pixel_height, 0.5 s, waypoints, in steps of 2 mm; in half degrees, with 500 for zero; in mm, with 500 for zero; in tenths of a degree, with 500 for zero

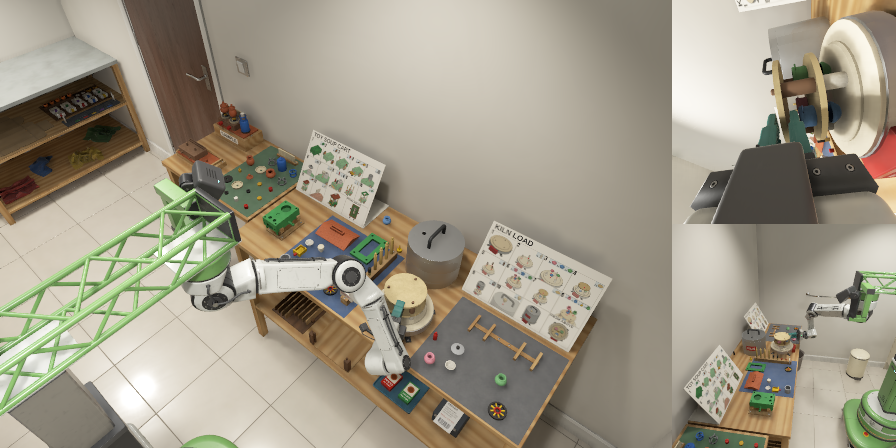R 166 1358 951, 37 -1 93, 0 100 1, 17. Base. Camera 2305, -3 71 71, 100 4 0

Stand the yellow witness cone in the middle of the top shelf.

R397306487500500500500 B500500500
